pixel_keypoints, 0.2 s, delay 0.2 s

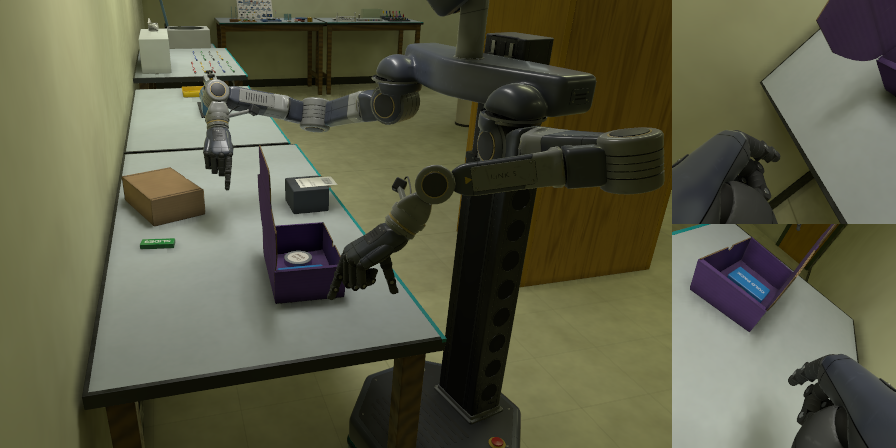R -300 -124 1570, -2 91 41, 19 41 -89, 72, tips 15 -12 123, 15 105 123, 6 44 74, -10 40 66, -21 39 59. L 49 122 1041, -2 91 41, 98 -7 20, 71, tips 15 12 123, 15 -105 124, 7 -43 74, -10 -41 66, -21 -40 59. Base. Camera 677, 2 -91 -41

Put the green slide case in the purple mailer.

R362377467374435465356450471t500500500m500500500r500500500l500500500 L529510500t500500500i500500500m500500499r500500500l499500500 B500500500
